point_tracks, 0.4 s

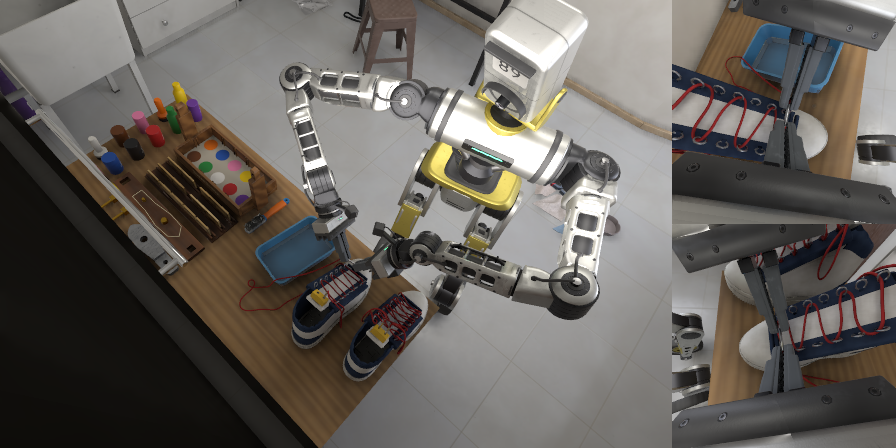R 23 83 1080, 29 90 33, -57 44 -69, 3. L 60 107 1064, -66 26 70, 57 -44 70, 3. Base. Camera 1859, 5 -49 -87
0: (330.4, 213.0, 1.040)
1: (346.4, 252.7, 1.088)
2: (341.4, 257.1, 1.072)
10: (394.2, 255.3, 0.980)
11: (360.7, 262.4, 1.072)
12: (355.9, 267.0, 1.056)
base: (0.000, 0.000, 0.000)

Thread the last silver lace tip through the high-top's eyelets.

0: (330.3, 213.0, 1.039)
1: (346.0, 253.0, 1.087)
2: (341.7, 256.8, 1.073)
10: (394.5, 255.5, 0.980)
11: (362.9, 260.4, 1.080)
12: (353.8, 269.2, 1.049)
